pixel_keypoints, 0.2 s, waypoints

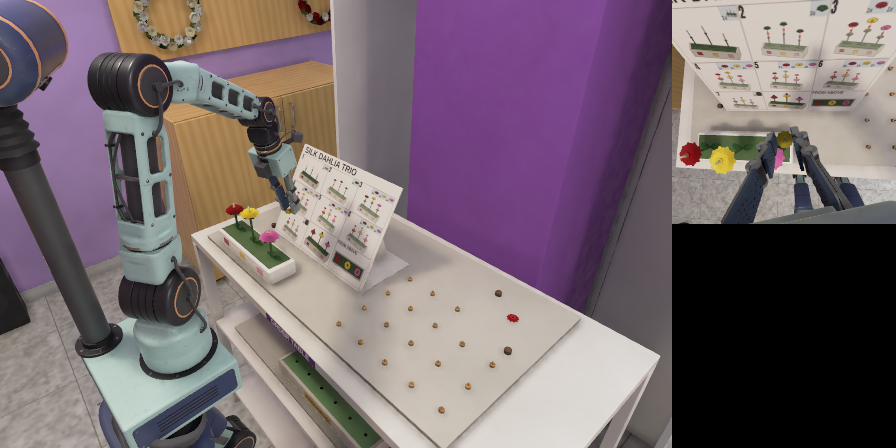R -124 -53 1205, 19 70 69, 81 28 -51, 26. Base. Camera 819, -4 -85 -53

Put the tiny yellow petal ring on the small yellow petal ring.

R423408518431458515442463519 B500500500
